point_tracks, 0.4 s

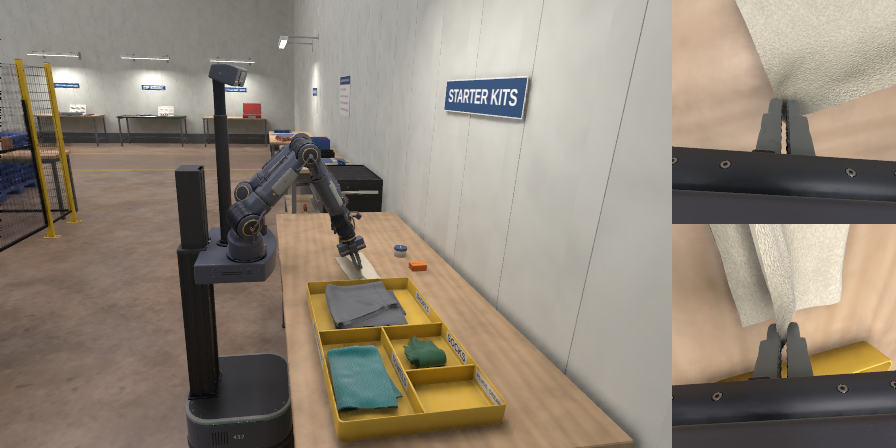R 96 180 1766, 34 91 25, 92 -37 12, 5. L 28 101 2022, 5 96 29, -21 29 -93, 4. Base. Camera 1594, 2 -95 -30
0: (348.3, 240.1, 1.736)
1: (355.0, 266.7, 1.765)
2: (360.4, 264.4, 1.768)
10: (339.7, 220.1, 1.987)
11: (340.2, 244.8, 2.010)
12: (341.2, 243.1, 2.033)
base: (0.000, 0.000, 0.000)

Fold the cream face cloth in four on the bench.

0: (347.1, 241.6, 1.737)
1: (354.2, 268.1, 1.765)
2: (359.8, 265.6, 1.768)
10: (338.6, 221.6, 1.987)
11: (339.1, 246.3, 2.010)
12: (340.1, 244.4, 2.035)
